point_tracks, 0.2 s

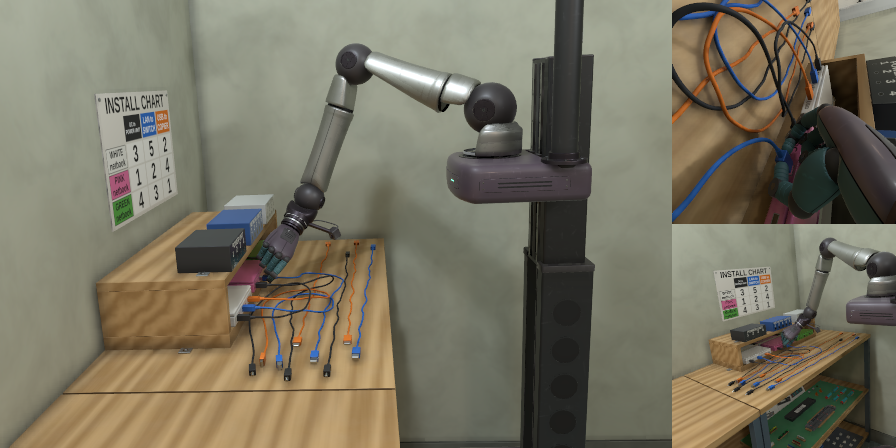R -167 136 1509, -53 82 19, -2 21 -98, 4, tips 19 33 106, 19 59 108, 6 45 63, -10 43 56, -22 42 51. Base. Camera 496, -5 -97 -22
0: (291.9, 238.5, 1.486)
1: (266.9, 277.5, 1.521)
2: (265.7, 280.4, 1.498)
3: (0.019, 0.033, 0.106)
4: (0.019, 0.059, 0.108)
5: (0.006, 0.045, 0.063)
6: (-0.010, 0.043, 0.056)
7: (-0.022, 0.042, 0.051)
base: (0.000, 0.000, 0.000)

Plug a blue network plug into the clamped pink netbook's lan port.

0: (289.5, 238.3, 1.487)
1: (264.4, 277.6, 1.520)
2: (263.4, 280.1, 1.500)
3: (0.022, 0.063, 0.084)
4: (0.025, 0.031, 0.085)
5: (0.006, 0.045, 0.064)
6: (-0.010, 0.042, 0.056)
7: (-0.021, 0.042, 0.051)
